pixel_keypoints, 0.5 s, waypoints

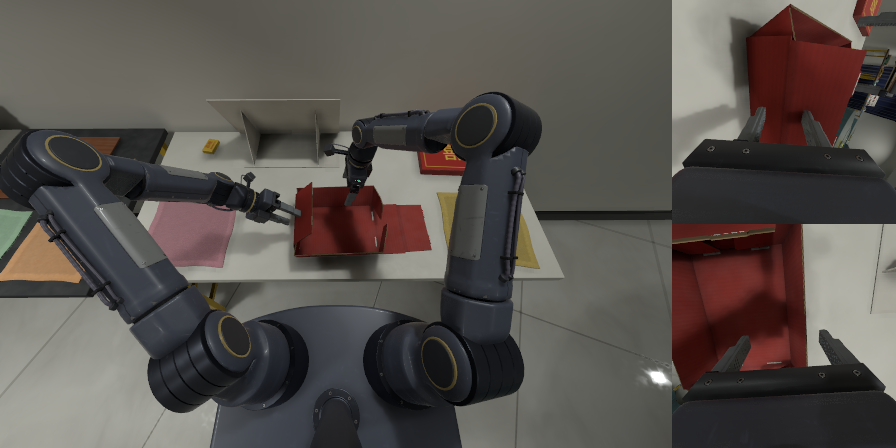R 36 -113 827, -21 50 84, -4 -86 50, 100. L -138 -21 799, 75 31 59, 66 -39 -64, 53. Base. Head 0 60. Camera 776, 0 -50 -87

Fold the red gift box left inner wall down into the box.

R520420538512480535509436533 L418468501460482505449494497 B500500500 E500500
